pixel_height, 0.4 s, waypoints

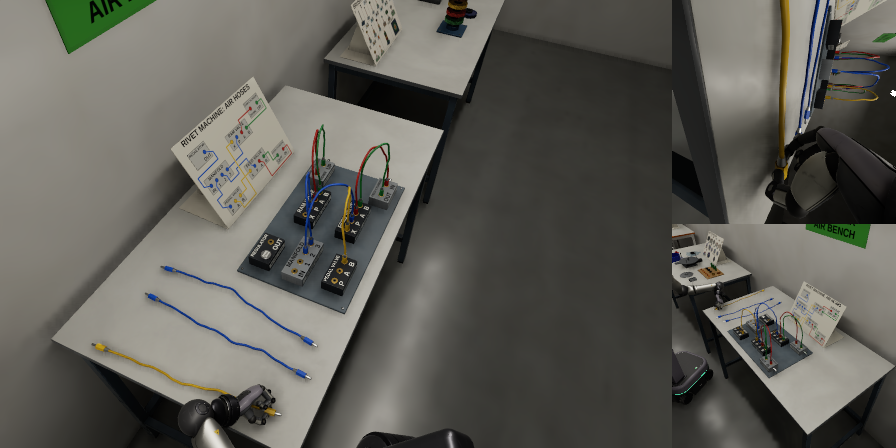R -106 1110 372, 67 71 -21, 30 0 95, 3, tips 15 27 90, 17 48 92, 5 37 53, -8 35 48. Base. Camera 1118, 3 76 65, 100 -4 0

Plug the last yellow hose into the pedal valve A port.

R269402068528500493497t502513493i501488492m500500500r499501499 B500500500
